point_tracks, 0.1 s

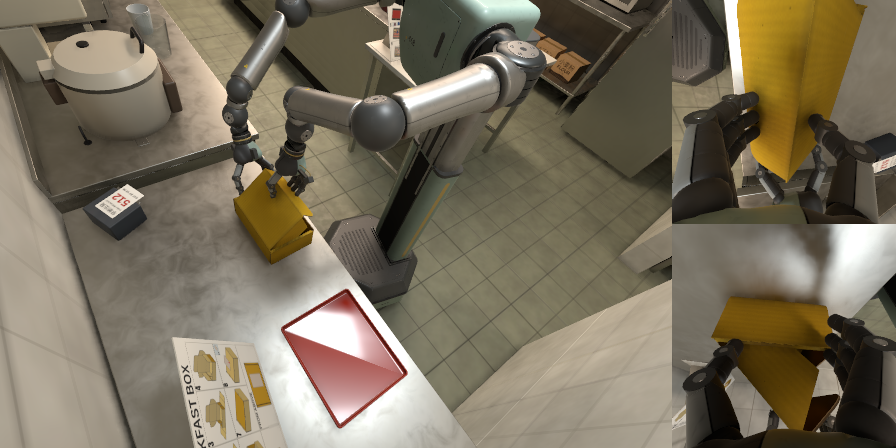R -274 -136 1145, 15 85 51, 69 -46 56, 97, tips 0 -58 145, 23 56 146, 0 56 146, -23 57 147. L -163 -106 1052, -29 64 71, -76 31 -58, 57, tips 0 38 145, 23 -36 146, 0 -37 147, -23 -36 146. Base. Camera 1780, 15 -57 -81
0: (244.7, 149.3, 1.084)
1: (240.2, 190.0, 1.112)
2: (268.4, 176.6, 1.178)
3: (0.000, -0.058, 0.145)
4: (0.023, 0.056, 0.146)
5: (0.000, 0.056, 0.146)
6: (-0.023, 0.057, 0.147)
10: (290.4, 159.7, 0.966)
11: (272.4, 192.4, 1.030)
12: (293.3, 186.3, 1.074)
13: (0.000, 0.038, 0.145)
14: (0.023, -0.036, 0.146)
15: (0.000, -0.037, 0.147)
16: (-0.023, -0.036, 0.146)
base: (0.000, 0.000, 0.000)

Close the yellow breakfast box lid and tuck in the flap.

0: (245.6, 152.4, 1.094)
1: (243.0, 191.6, 1.129)
2: (267.2, 179.6, 1.186)
3: (0.000, -0.052, 0.145)
6: (-0.023, 0.047, 0.149)
10: (286.2, 164.1, 0.974)
11: (267.8, 196.4, 1.034)
12: (288.2, 190.8, 1.080)
13: (0.000, 0.037, 0.145)
14: (0.023, -0.037, 0.146)
15: (0.000, -0.036, 0.147)
